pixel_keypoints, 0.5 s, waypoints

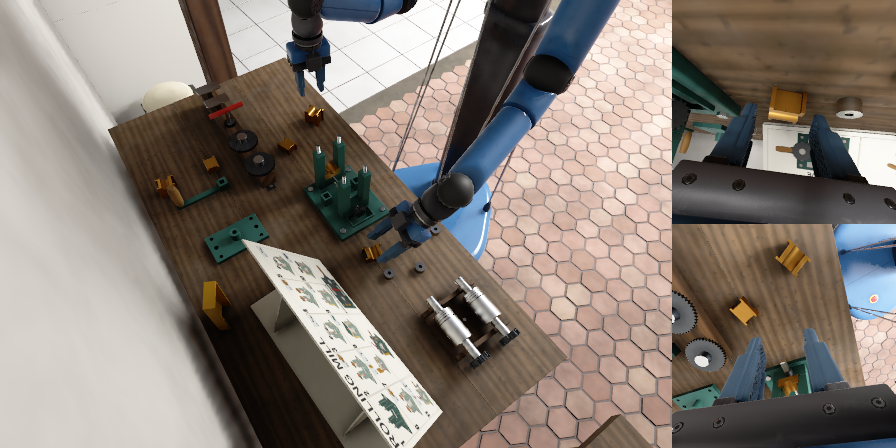R -65 -350 1033, 0 54 84, 93 -31 20, 41. L 102 54 959, -67 56 49, 30 81 -50, 55. Base. Camera 880, -1 -53 -85

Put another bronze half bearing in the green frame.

R471231500 L579495514543543526539529500 B500500500
